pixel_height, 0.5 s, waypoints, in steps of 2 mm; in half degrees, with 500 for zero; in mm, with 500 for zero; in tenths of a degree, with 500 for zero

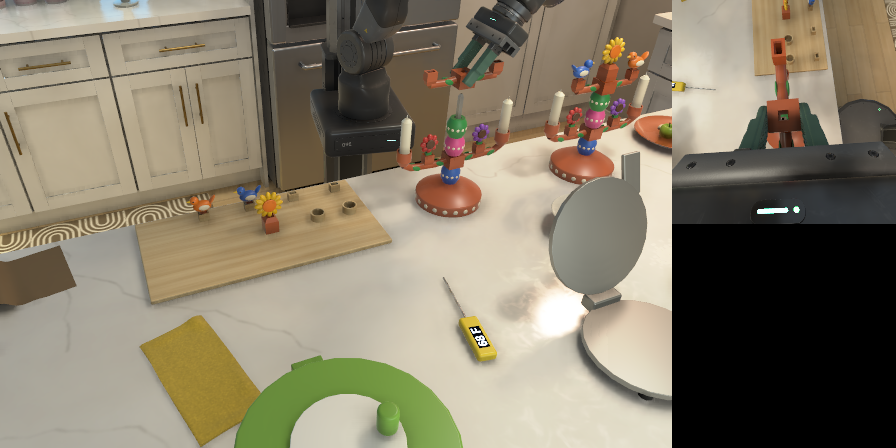R 240 421 1051, -58 79 -23, -37 0 93, 34. Base. Camera 1613, 0 59 81, 100 0 0

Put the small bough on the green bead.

R461091580500500500466 B500500500
